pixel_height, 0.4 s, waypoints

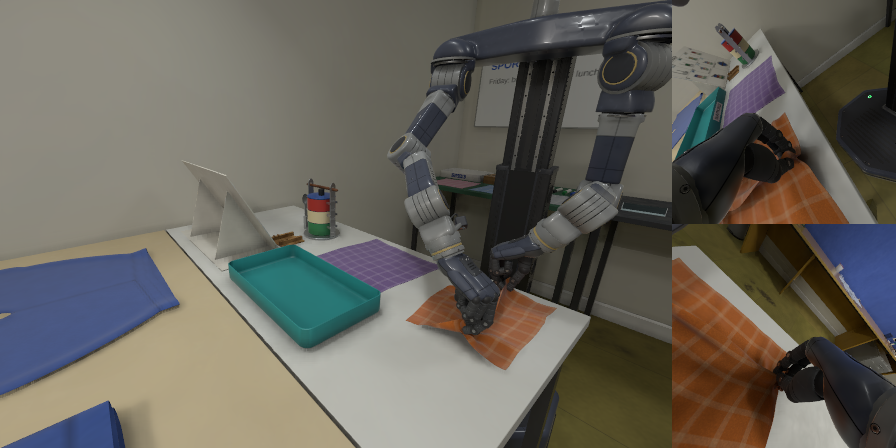R 251 364 491, -7 100 -6, 68 0 -73, 0, tips 19 51 120, 26 58 127, 5 48 123, -10 43 56, -22 42 51. L 402 364 649, 0 100 0, 68 0 -73, 0, tips 14 -37 124, 24 -49 125, 6 -49 126, -10 -42 57, -22 -41 51. Base. Camera 399, 0 32 95, 100 0 0

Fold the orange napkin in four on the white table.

R469321042500500500500t503529481i492473487m499484489r500500500l500500501 L505280043500500500500t507455473i493519489m497523484r499499499l500500500 B500500500
